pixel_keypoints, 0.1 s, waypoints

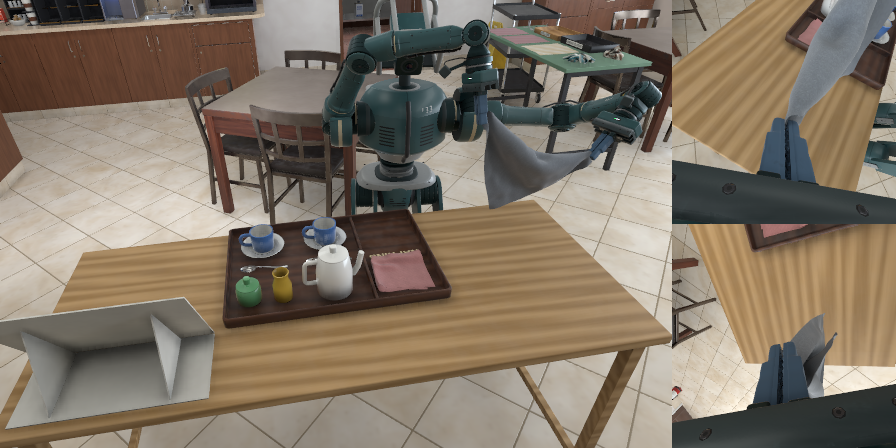R 377 -270 1168, 15 95 29, -15 -26 95, 2. L 715 -194 1256, -64 76 8, -48 -48 74, 2. Base. Camera 863, -4 -83 -56

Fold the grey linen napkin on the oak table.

R647260494650333490645333497 L778363518744408517753414512 B500499500
